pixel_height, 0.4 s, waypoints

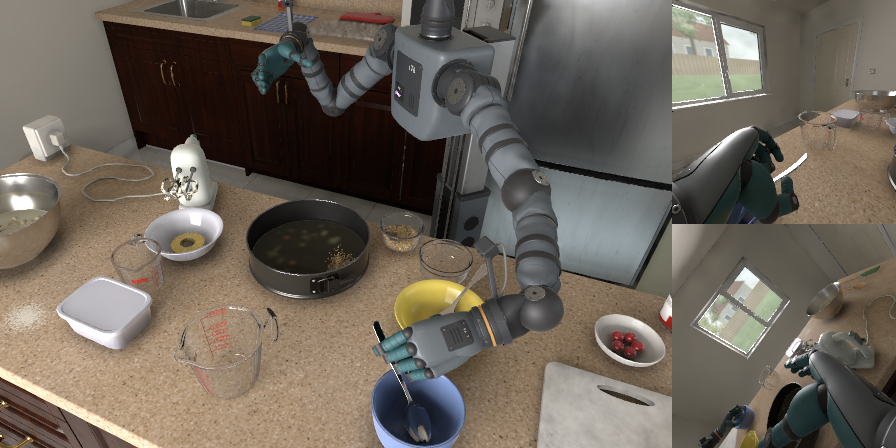R -118 380 1102, 41 10 -91, -91 16 -39, 96, tips 15 -12 123, 21 106 124, 4 106 125, -13 107 122, -28 104 102. L 77 583 475, -60 73 34, 74 33 59, 13, tips 18 -28 107, 17 -67 108, 7 -44 74, -9 -40 65, -21 -39 59. Camera 688, 0 60 80, 100 0 0

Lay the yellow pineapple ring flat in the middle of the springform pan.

R284070308500500500500 L391339122501500500504t499503500i500497500m500500500r500500500l500500500
